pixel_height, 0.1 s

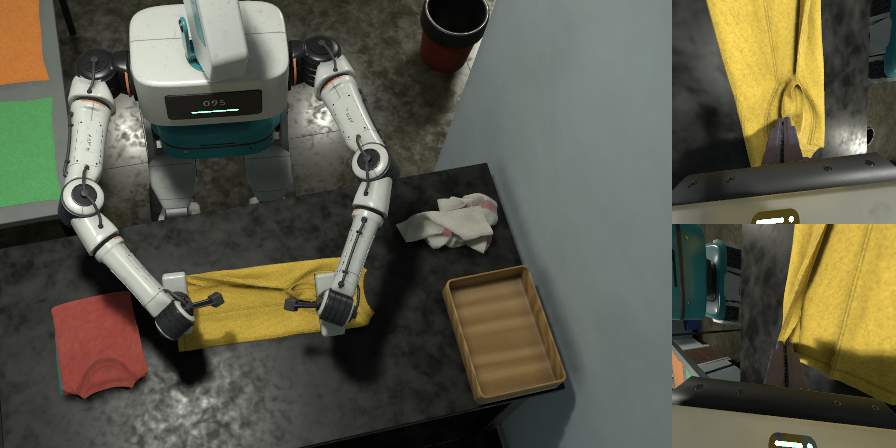R -214 1857 719, -8 79 61, 13 62 -78, 4. L 107 1851 686, -5 91 40, -15 -41 90, 2. Base. Camera 1882, 7 90 43, 100 -7 0

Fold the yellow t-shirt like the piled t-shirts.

R179282025500500500512 L321298031500500500517 B500500500
